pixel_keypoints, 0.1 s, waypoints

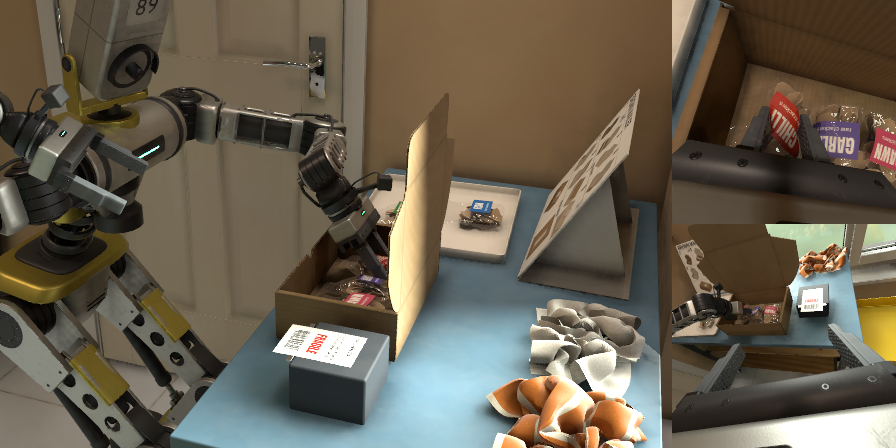R -294 -56 1159, 86 46 21, -5 49 -87, 110. L 86 79 1448, 54 82 18, -31 39 -87, 38. Base. Camera 717, 1 -91 -42

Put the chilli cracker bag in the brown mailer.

R267445487353480475338532500 L511476498541575489553543506
